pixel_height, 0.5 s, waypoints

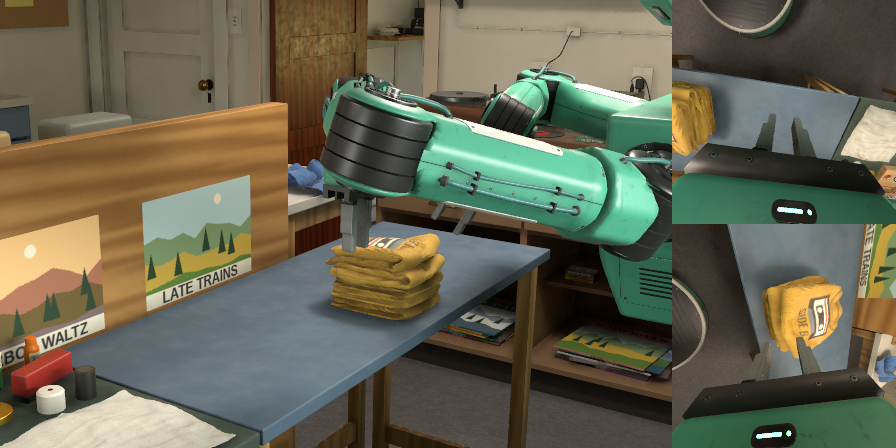R 202 401 1569, -41 88 24, -76 -47 44, 36. L 33 374 1331, -1 100 0, -57 -1 -82, 24. Base. Camera 579, 0 25 97, 100 -1 0

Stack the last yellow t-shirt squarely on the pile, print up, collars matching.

R450208195498497493530 L355241204500500500535 B500500500
